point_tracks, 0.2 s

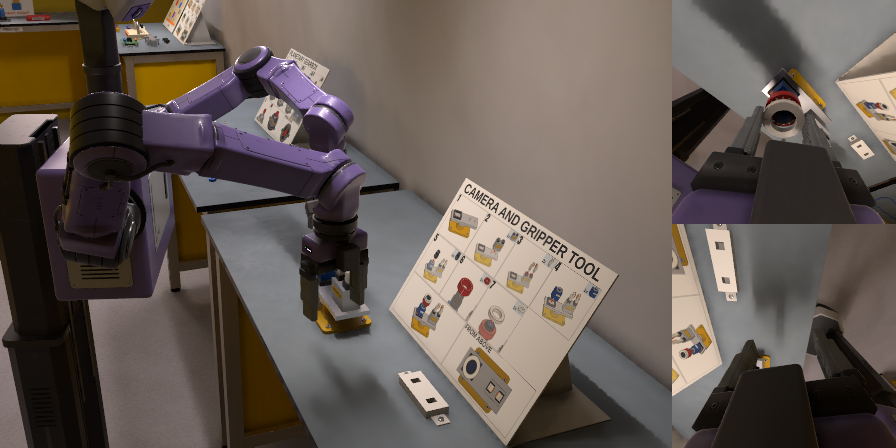R -3 127 1139, -1 92 40, -82 22 -53, 80. L -16 2 1381, -1 92 40, 82 23 -52, 57. Base. Camera 723, 1 -92 -40
0: (334.0, 233.9, 1.091)
1: (358.3, 293.6, 1.165)
2: (306.8, 310.9, 1.112)
10: (327.1, 165.3, 1.333)
11: (343.2, 228.5, 1.361)
12: (311.0, 219.3, 1.401)
base: (0.000, 0.000, 0.000)

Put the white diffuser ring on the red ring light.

0: (334.0, 233.8, 1.091)
1: (358.3, 293.5, 1.165)
2: (306.8, 310.8, 1.112)
10: (326.6, 169.5, 1.336)
11: (340.0, 232.2, 1.365)
12: (313.1, 223.4, 1.403)
